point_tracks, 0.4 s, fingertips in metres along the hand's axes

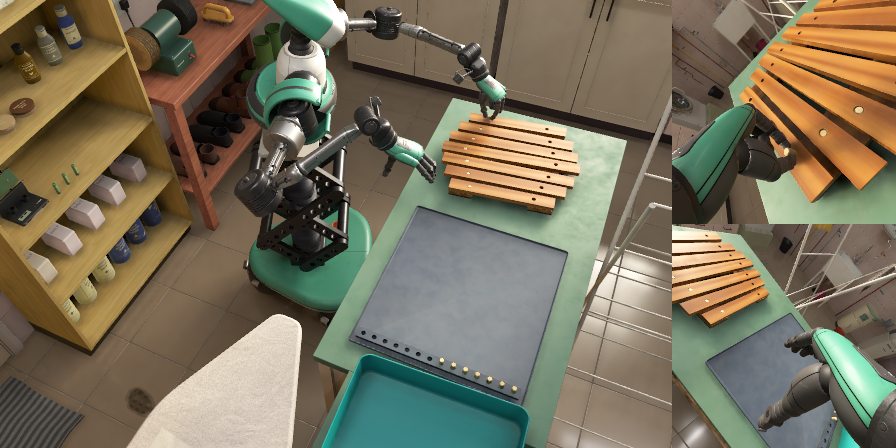R 190 -135 1623, 6 63 77, 100 0 -8, 96, tips 15 -12 123, 21 106 124, 4 106 125, -12 107 122, -28 104 102. L 518 -367 2077, 7 65 75, -80 -42 43, 1, tips 15 -35 125, 16 -59 126, 6 -44 71, -10 -41 62, -21 -40 56. Base. Camera 1449, -6 -63 -77
0: (408.5, 138.2, 1.531)
1: (384.9, 171.9, 1.628)
2: (429.1, 171.8, 1.619)
3 thumb: (0.015, -0.012, 0.123)
4 index: (0.021, 0.106, 0.124)
5 middle: (0.004, 0.106, 0.125)
6 ring: (-0.012, 0.107, 0.122)
7 little: (-0.028, 0.104, 0.102)
10: (492.7, 85.2, 1.986)
11: (485.4, 113.3, 2.081)
12: (491.1, 115.5, 2.072)
13 thumb: (0.015, -0.035, 0.125)
14 index: (0.016, -0.059, 0.126)
15 middle: (0.006, -0.044, 0.071)
16 ring: (-0.010, -0.041, 0.062)
17 little: (-0.021, -0.040, 0.056)
base: (0.000, 0.000, 0.000)

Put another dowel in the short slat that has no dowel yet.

0: (408.6, 138.2, 1.531)
1: (385.0, 171.9, 1.628)
2: (429.2, 171.8, 1.619)
6 ring: (-0.013, 0.107, 0.122)
10: (493.2, 81.3, 1.974)
11: (484.2, 109.0, 2.072)
12: (491.7, 112.0, 2.060)
13 thumb: (0.015, -0.029, 0.124)
14 index: (0.015, -0.064, 0.126)
16 ring: (-0.010, -0.040, 0.063)
